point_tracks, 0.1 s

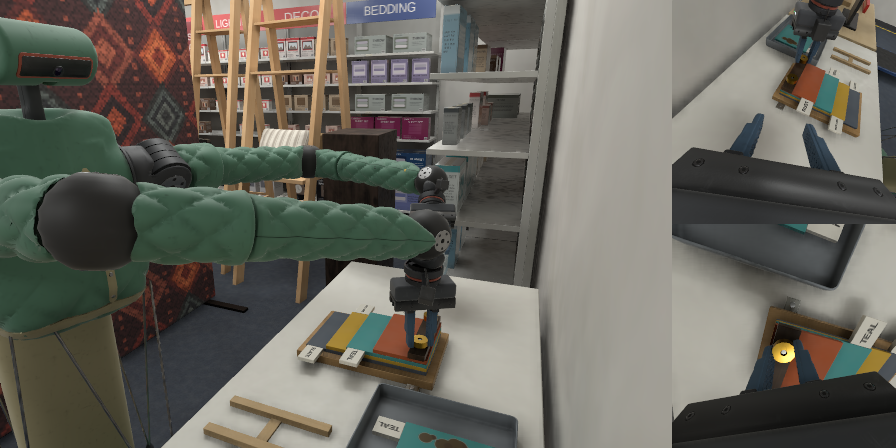R 158 217 817, 1 95 30, -99 4 -10, 27. L 235 58 1049, -10 83 -55, -99 -3 14, 55. Camera 530, -1 -95 -30
0: (421.8, 279.7, 0.782)
1: (430.9, 337.0, 0.820)
2: (406.7, 338.8, 0.815)
10: (431.0, 207.2, 1.115)
11: (416.2, 246.6, 1.054)
12: (447.9, 247.7, 1.043)

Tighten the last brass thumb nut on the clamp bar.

0: (422.2, 279.7, 0.781)
1: (424.5, 337.6, 0.818)
2: (413.7, 338.3, 0.816)
10: (430.9, 207.2, 1.115)
11: (416.1, 246.5, 1.054)
12: (447.8, 247.7, 1.043)
